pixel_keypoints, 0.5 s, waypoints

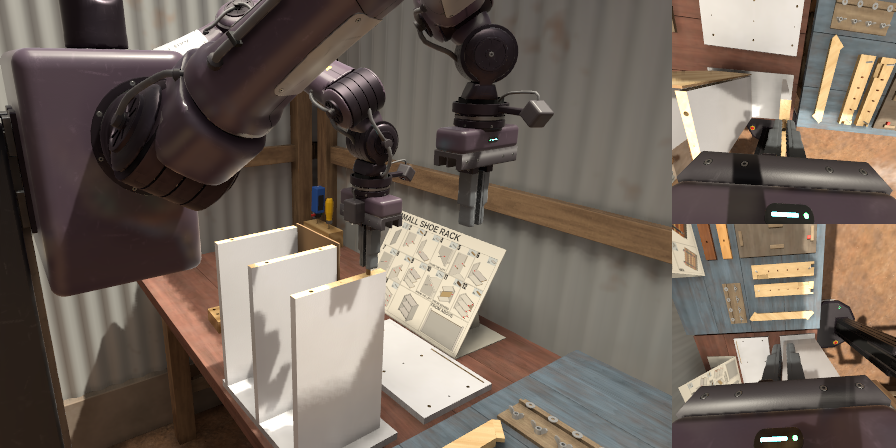R 184 -11 680, 0 95 31, -81 19 -56, 7. L 57 63 869, -1 95 31, 59 25 -77, 6. Base. Camera 711, 1 -95 -31

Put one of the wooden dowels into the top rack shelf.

R641354501641484502625490498 L532469508534570510527565505 B500500500
